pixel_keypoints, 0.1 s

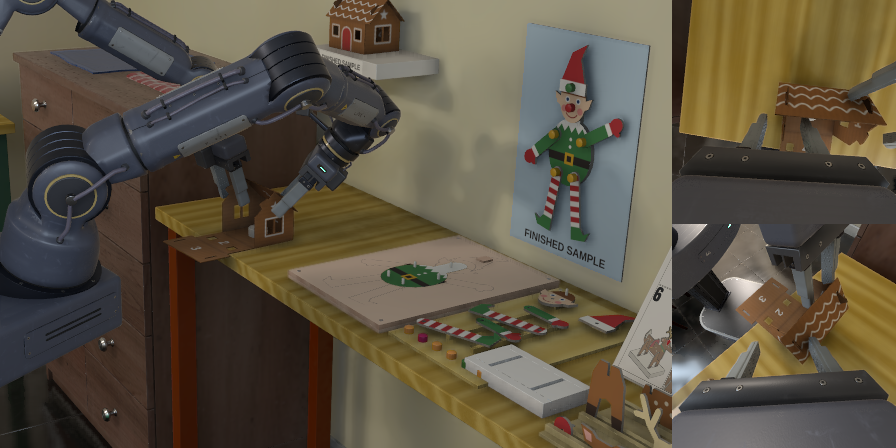R -89 -37 1837, -68 67 31, 11 -32 94, 70. L -182 -53 1912, 21 84 49, 63 27 -73, 47. Base. Camera 629, 3 -95 -32

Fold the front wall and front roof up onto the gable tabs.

R495396500443478501451457499 L380366500409462499386447501 B500500500
